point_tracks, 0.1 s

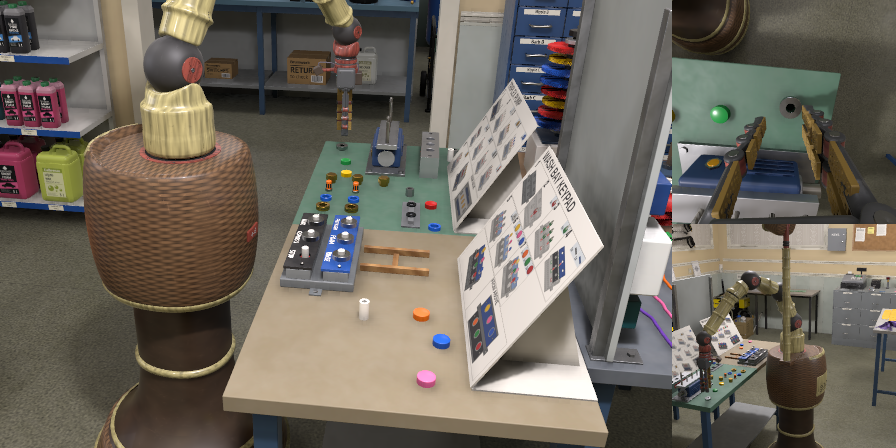R 25 -292 1992, -2 90 43, -2 -43 90, 47. Base. Camera 1498, 2 -90 -43
0: (344.4, 85.1, 1.940)
1: (343.7, 128.5, 1.962)
2: (343.1, 121.7, 2.022)
base: (0.000, 0.000, 0.000)

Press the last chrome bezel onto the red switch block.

0: (344.1, 86.3, 1.944)
1: (343.5, 129.5, 1.966)
2: (342.8, 122.7, 2.026)
